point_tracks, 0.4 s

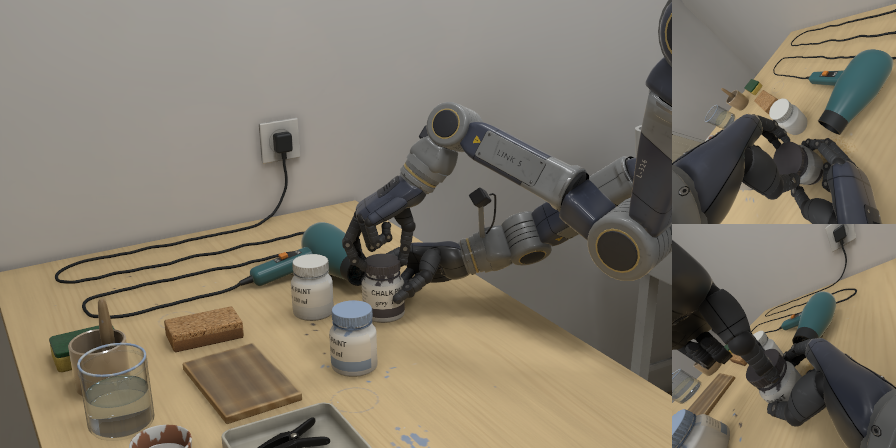R 77 102 1444, -73 58 -37, -59 -25 77, 56, tips 14 10 124, 23 82 125, 6 82 126, -10 43 56, -22 42 51. L 72 53 1423, 5 93 35, 100 -5 0, 47, tips 15 -16 124, 24 -77 125, 5 -77 125, -9 -41 57, -21 -41 52. Camera 647, -5 -94 -35
0: (435.8, 242.9, 1.488)
1: (399.1, 294.9, 1.414)
2: (368.6, 280.0, 1.473)
3: (0.014, 0.010, 0.124)
4: (0.023, 0.082, 0.125)
5: (0.006, 0.082, 0.126)
6: (-0.010, 0.043, 0.056)
7: (-0.022, 0.042, 0.051)
10: (378.3, 183.8, 1.381)
11: (402.4, 255.8, 1.423)
12: (359.7, 258.1, 1.423)
13: (0.015, -0.016, 0.124)
14: (0.024, -0.077, 0.125)
15: (0.005, -0.077, 0.125)
16: (-0.009, -0.041, 0.057)
17: (-0.021, -0.041, 0.052)

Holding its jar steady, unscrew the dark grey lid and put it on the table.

0: (435.6, 243.2, 1.488)
1: (395.5, 293.7, 1.421)
2: (371.3, 281.8, 1.468)
3: (0.022, 0.072, 0.097)
4: (0.021, 0.048, 0.117)
5: (0.006, 0.047, 0.111)
7: (-0.021, 0.041, 0.051)
10: (377.9, 182.2, 1.382)
11: (392.9, 251.1, 1.438)
12: (367.8, 260.1, 1.409)
13: (0.023, -0.075, 0.093)
14: (0.020, -0.044, 0.114)
15: (0.006, -0.046, 0.112)
16: (-0.010, -0.043, 0.056)
17: (-0.022, -0.042, 0.051)
